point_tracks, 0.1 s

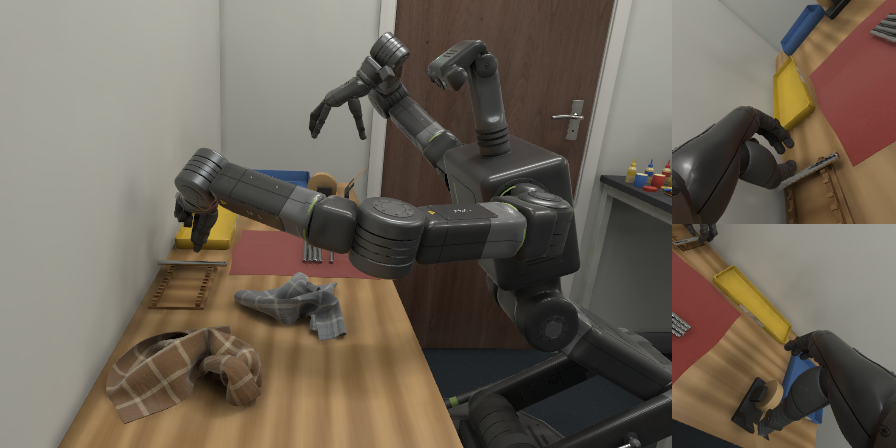R 7 -218 1309, -7 88 48, -99 -3 -10, 96, tips 15 -12 123, 21 106 124, 4 106 125, -13 107 122, -28 104 102. L -262 33 1033, -30 82 49, 12 54 -83, 15, tips 15 -32 124, 24 -62 125, 6 -62 125, -10 -40 66, -21 -39 60. Base. Camera 1231, 6 -95 -32
0: (341.6, 83.5, 1.252)
1: (361.4, 134.1, 1.315)
2: (313.8, 131.9, 1.303)
3: (0.015, -0.012, 0.123)
4: (0.021, 0.106, 0.124)
5: (0.004, 0.106, 0.125)
6: (-0.013, 0.107, 0.122)
7: (-0.028, 0.104, 0.102)
10: (209.2, 186.6, 0.975)
11: (197.0, 245.3, 1.019)
12: (198.6, 235.0, 1.048)
13: (0.015, -0.032, 0.124)
14: (0.024, -0.062, 0.125)
15: (0.006, -0.062, 0.125)
16: (-0.010, -0.040, 0.066)
17: (-0.021, -0.039, 0.060)
base: (0.000, 0.000, 0.000)

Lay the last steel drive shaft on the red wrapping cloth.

0: (341.6, 83.6, 1.252)
1: (361.4, 134.1, 1.315)
2: (313.8, 131.9, 1.303)
10: (199.7, 194.3, 0.962)
11: (188.8, 252.7, 1.010)
12: (192.3, 242.1, 1.038)
17: (-0.021, -0.039, 0.059)
